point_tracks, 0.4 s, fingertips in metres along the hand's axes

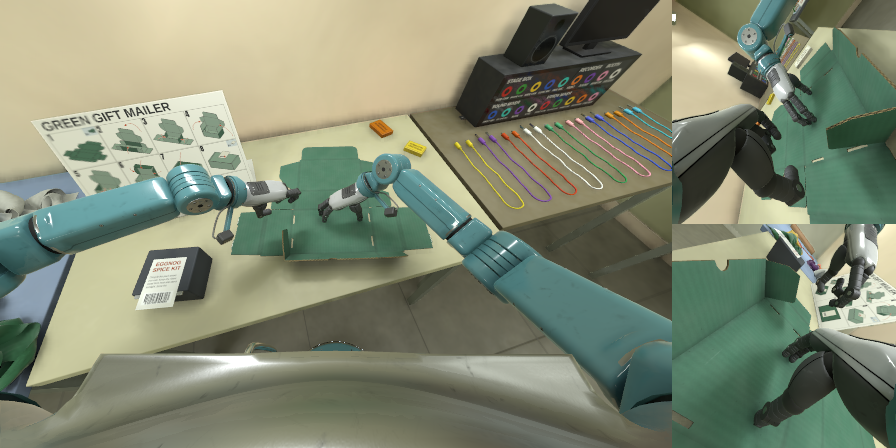R 18 -18 666, -2 48 88, -100 -1 -1, 90, tips 15 -6 124, 21 98 125, 4 99 125. L -144 -43 588, 3 27 96, -88 47 -10, 30, tips 15 -16 107, 16 -78 108, 6 -44 74. Base. Head 0 57. Camera 566, 0 -54 -84
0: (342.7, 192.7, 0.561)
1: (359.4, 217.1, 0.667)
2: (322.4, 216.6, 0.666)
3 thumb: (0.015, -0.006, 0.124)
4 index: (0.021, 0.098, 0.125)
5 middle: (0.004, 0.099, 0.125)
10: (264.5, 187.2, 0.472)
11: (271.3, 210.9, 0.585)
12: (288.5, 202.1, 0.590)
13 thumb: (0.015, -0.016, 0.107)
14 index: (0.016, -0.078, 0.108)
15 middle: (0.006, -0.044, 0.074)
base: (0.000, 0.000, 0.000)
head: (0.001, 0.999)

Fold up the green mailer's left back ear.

0: (344.2, 198.4, 0.579)
1: (358.4, 222.0, 0.683)
2: (327.2, 221.6, 0.683)
3 thumb: (0.022, 0.006, 0.126)
4 index: (0.022, 0.098, 0.125)
5 middle: (0.004, 0.091, 0.126)
10: (258.1, 170.7, 0.549)
11: (265.9, 198.2, 0.658)
12: (280.6, 189.4, 0.665)
